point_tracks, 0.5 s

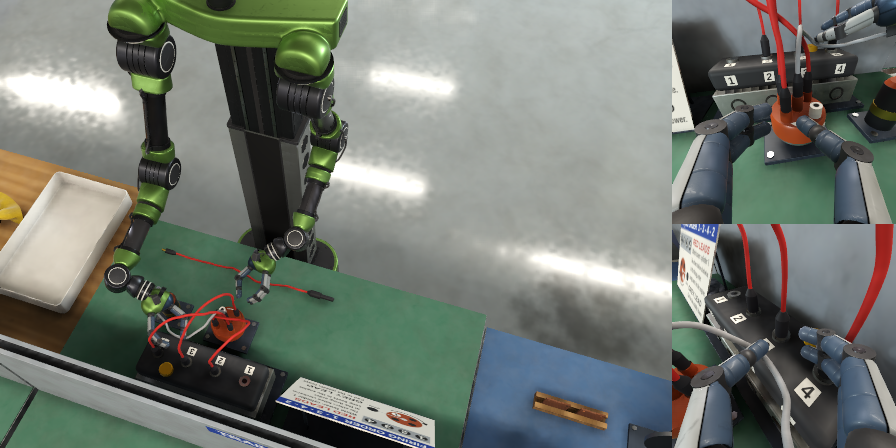R -463 327 1751, 45 88 -13, -84 37 -40, 34, tips 0 -26 145, 12 24 147, -12 26 147. L -277 221 1882, -41 87 -26, -88 -31 36, 27, tips 0 22 145, 12 -22 147, -12 -22 146. Base. Camera 1852, 0 -52 -85
0: (155.3, 299.7, 1.766)
1: (181.6, 333.3, 1.762)
2: (163.8, 341.7, 1.740)
3: (0.000, -0.026, 0.145)
4: (0.012, 0.024, 0.147)
5: (-0.012, 0.026, 0.147)
10: (262.3, 260.4, 1.913)
11: (238.6, 292.4, 1.891)
12: (251.2, 297.8, 1.874)
13: (0.000, 0.022, 0.145)
14: (0.012, -0.022, 0.147)
15: (-0.012, -0.022, 0.146)
base: (0.000, 0.000, 0.000)

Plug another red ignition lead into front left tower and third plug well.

0: (127.2, 287.3, 1.760)
1: (156.1, 317.6, 1.795)
2: (140.3, 327.8, 1.766)
3: (0.000, -0.026, 0.146)
4: (0.012, 0.025, 0.147)
5: (-0.012, 0.024, 0.147)
10: (272.5, 255.0, 1.905)
11: (253.3, 288.1, 1.921)
12: (262.6, 293.5, 1.890)
